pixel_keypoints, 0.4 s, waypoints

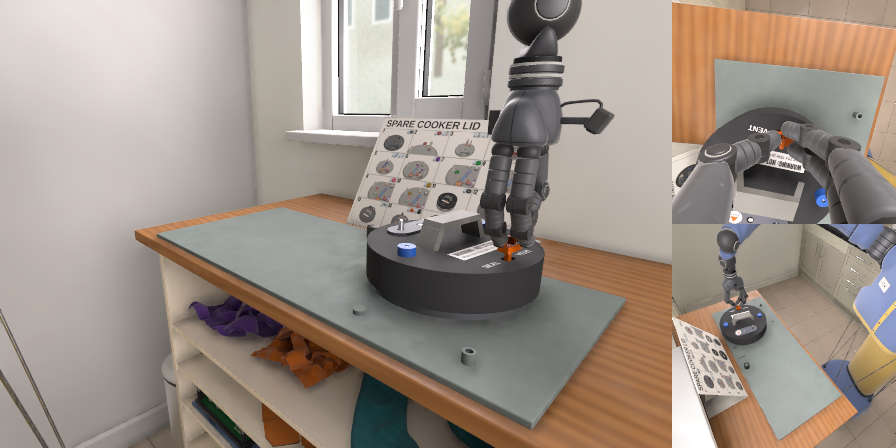R 238 8 546, 0 96 26, -68 19 -70, 4, tips 0 -15 176, 15 6 176, -15 16 179. Base. Camera 278, -1 -96 -27

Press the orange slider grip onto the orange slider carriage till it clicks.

R689374503681509500676514505t500507497i500500500m500491497 B500500500
